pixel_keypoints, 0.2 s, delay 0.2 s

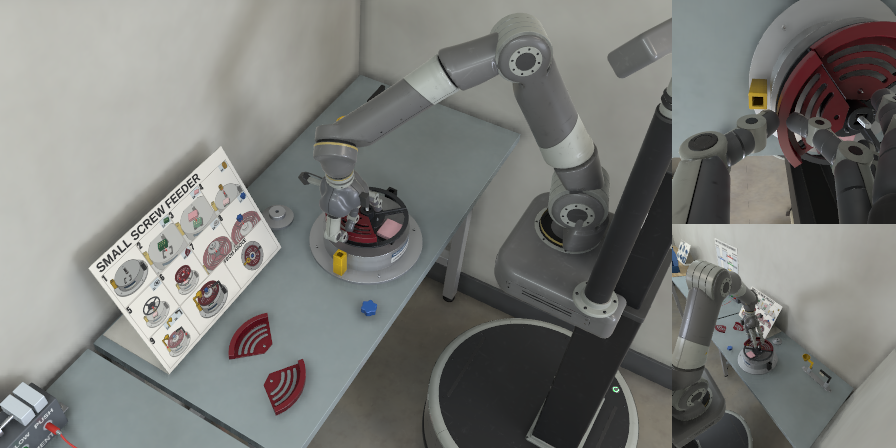R 24 12 1733, 8 61 79, 50 -71 50, 6, tips 0 -17 175, 30 95 177, 0 13 178, -30 95 176. Base. Camera 1415, 0 -68 -74

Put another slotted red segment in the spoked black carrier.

R505462506507516507511507505t500512495i500501499m500483492r500500500 B500500500
